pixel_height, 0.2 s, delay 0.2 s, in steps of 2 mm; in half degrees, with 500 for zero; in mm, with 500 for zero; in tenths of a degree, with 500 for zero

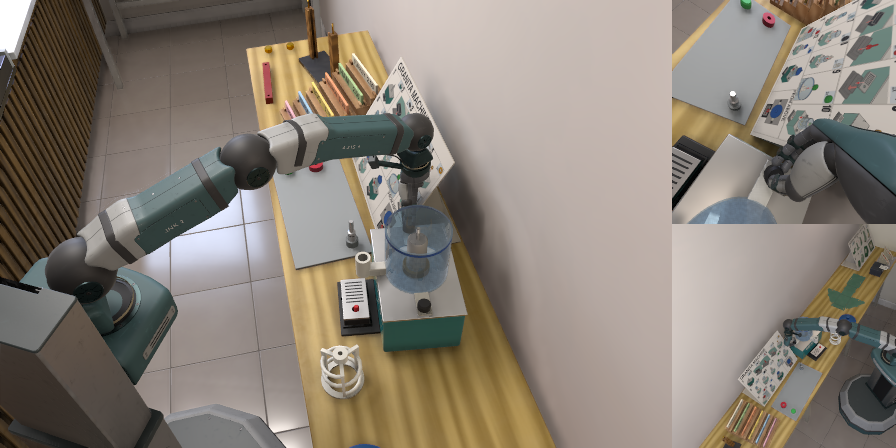R 109 996 914, -4 82 -57, 14 57 81, 11, tips 15 33 124, 24 58 125, 7 60 126. Base. Camera 1954, -4 74 67, 100 6 0

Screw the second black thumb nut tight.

R407219479498478502500t500499500i500501500m500501500 B500500500
